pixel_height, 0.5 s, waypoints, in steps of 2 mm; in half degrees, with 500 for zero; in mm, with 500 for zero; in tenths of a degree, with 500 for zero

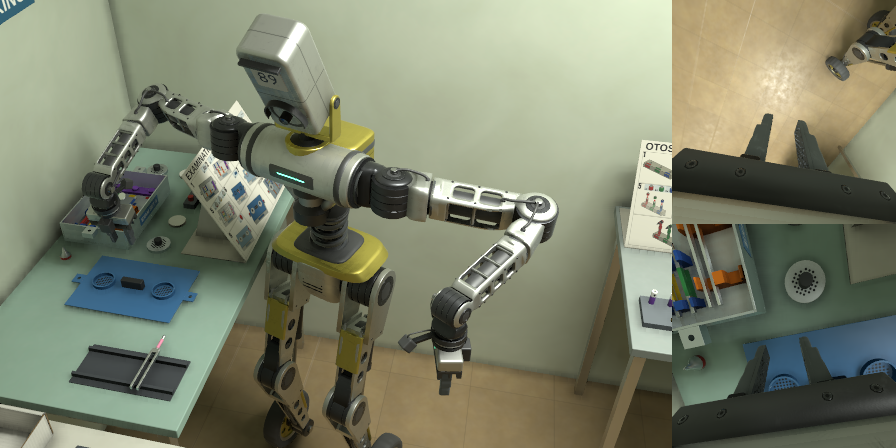R -585 1197 1514, 5 97 24, 98 0 -22, 40. L 203 1156 979, 0 100 -1, 1 1 100, 29. Base. Camera 2105, -1 61 79, 100 1 0

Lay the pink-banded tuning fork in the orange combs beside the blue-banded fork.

R131288452487501503500 L442381474 B500500500
